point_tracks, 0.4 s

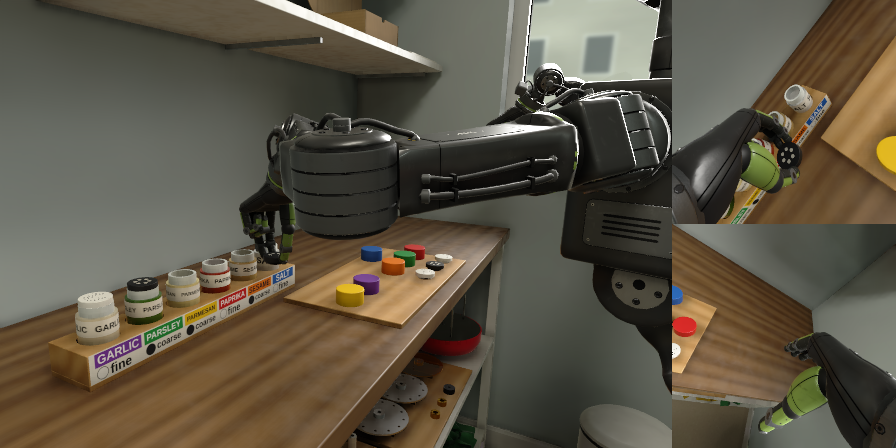R 425 -172 1236, -1 98 21, -70 -16 69, 96, tips 15 -12 123, 21 106 124, 4 106 125, -13 107 122, -28 104 102. L -106 49 819, -1 98 20, 63 17 -76, 34, tips 15 -21 124, 24 -70 125, 7 -70 126, -10 -42 56, -22 -42 51. Base. Camera 333, 2 -98 -21
0: (500.7, 110.7, 1.211)
1: (518.2, 159.0, 1.196)
2: (476.6, 156.4, 1.276)
3: (0.015, -0.012, 0.123)
4: (0.021, 0.106, 0.124)
5: (0.004, 0.106, 0.125)
6: (-0.013, 0.107, 0.122)
7: (-0.028, 0.104, 0.102)
10: (273.2, 182.7, 0.794)
11: (282.5, 254.8, 0.798)
12: (266.1, 248.1, 0.839)
13: (0.015, -0.021, 0.124)
14: (0.024, -0.070, 0.125)
15: (0.007, -0.070, 0.126)
16: (-0.010, -0.042, 0.056)
17: (-0.022, -0.042, 0.051)
base: (0.000, 0.000, 0.000)

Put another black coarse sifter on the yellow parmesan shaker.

0: (500.6, 110.7, 1.211)
1: (518.2, 159.0, 1.196)
2: (476.5, 156.4, 1.276)
10: (215.9, 175.4, 0.750)
11: (223.5, 250.8, 0.759)
12: (213.0, 245.8, 0.789)
13: (0.016, -0.038, 0.121)
14: (0.023, -0.061, 0.123)
15: (0.006, -0.060, 0.123)
16: (-0.011, -0.042, 0.057)
17: (-0.021, -0.041, 0.052)
